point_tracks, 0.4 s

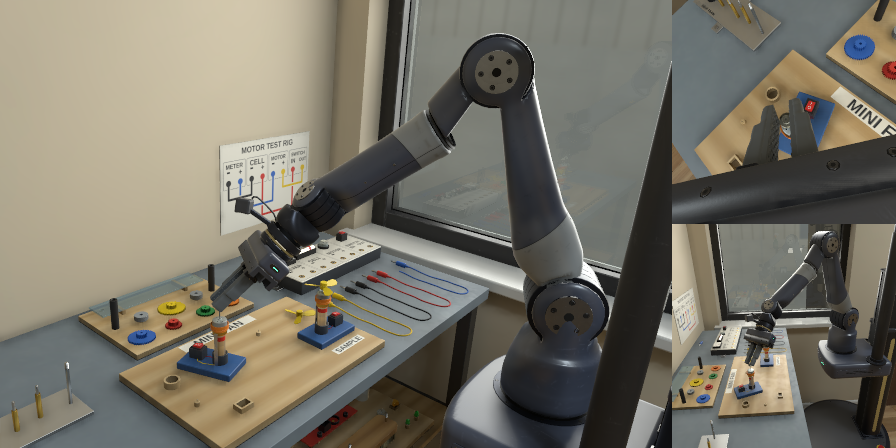R -188 123 941, -72 69 1, -31 -33 89, 13. Base. Camera 586, 6 -94 -33
0: (272.4, 247.8, 0.939)
1: (220.6, 303.5, 0.926)
2: (218.0, 294.3, 0.955)
base: (0.000, 0.000, 0.000)

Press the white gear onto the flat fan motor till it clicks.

0: (272.2, 248.8, 0.940)
1: (220.1, 303.4, 0.930)
2: (218.0, 295.9, 0.954)
